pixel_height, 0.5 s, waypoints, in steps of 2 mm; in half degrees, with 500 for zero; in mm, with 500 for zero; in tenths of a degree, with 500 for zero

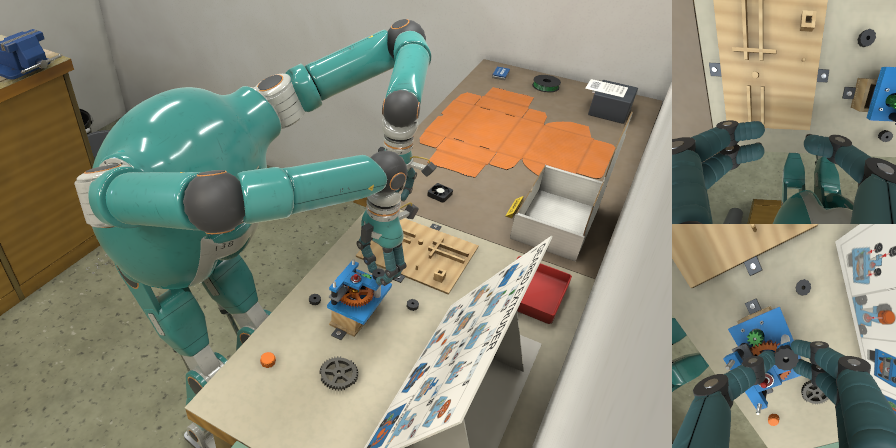R 87 810 837, 0 100 0, 63 0 -77, 15, tips 0 -17 145, 12 15 146, -12 17 146. L 130 797 1033, 0 100 0, -51 0 -86, 36, tips 0 27 129, 12 -25 131, -12 -26 130. Base. Camera 1783, 0 64 77, 100 -1 0

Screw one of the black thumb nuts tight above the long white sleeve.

R378271486499616501485t500516493i500487495m500487495 L392204493500500500501t500500500i500501500m500500500 B500499500
